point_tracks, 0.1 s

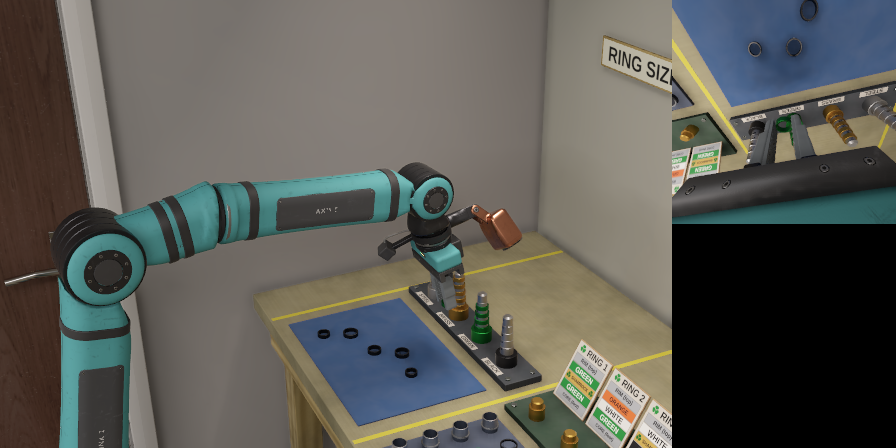R 198 134 1750, 23 84 48, -36 -38 85, 21. Camera 999, -4 -90 -43
0: (432.7, 241.7, 1.692)
1: (450.3, 302.6, 1.732)
2: (439.8, 292.4, 1.767)

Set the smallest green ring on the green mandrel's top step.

0: (460.1, 229.5, 1.712)
1: (475.8, 288.7, 1.757)
2: (467.5, 281.1, 1.784)
